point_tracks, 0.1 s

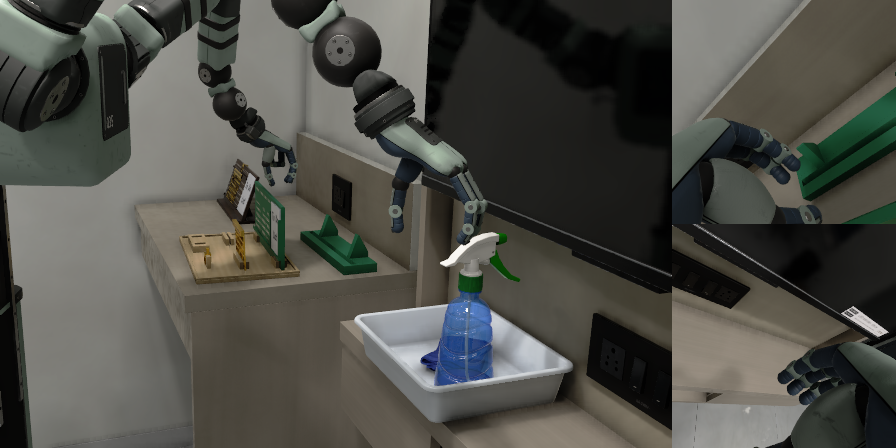R 101 3 819, -3 96 26, 94 12 -32, 61, tips 13 3 105, 17 76 105, 3 76 105, -11 76 102. L -122 -98 1701, 7 96 27, -82 20 -53, 28, tips 12 -19 105, 20 -60 105, 5 -59 105, -8 -34 55. Base. Camera 507, 2 -97 -25
0: (438.4, 111.7, 0.787)
1: (394.0, 221.4, 0.832)
2: (469.2, 230.4, 0.806)
3: (0.013, 0.003, 0.105)
4: (0.017, 0.076, 0.105)
5: (0.003, 0.076, 0.105)
6: (-0.011, 0.076, 0.102)
10: (274.5, 123.7, 1.669)
11: (269.8, 180.3, 1.688)
12: (288.8, 176.4, 1.713)
13: (0.012, -0.019, 0.105)
14: (0.020, -0.060, 0.105)
15: (0.005, -0.059, 0.105)
16: (-0.008, -0.034, 0.055)
base: (0.000, 0.000, 0.000)

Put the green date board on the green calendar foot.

0: (438.8, 111.9, 0.787)
1: (394.2, 221.6, 0.832)
2: (469.6, 230.7, 0.806)
3: (0.013, 0.003, 0.104)
4: (0.018, 0.077, 0.105)
10: (268.4, 124.8, 1.655)
11: (260.4, 181.2, 1.678)
12: (281.7, 179.0, 1.694)
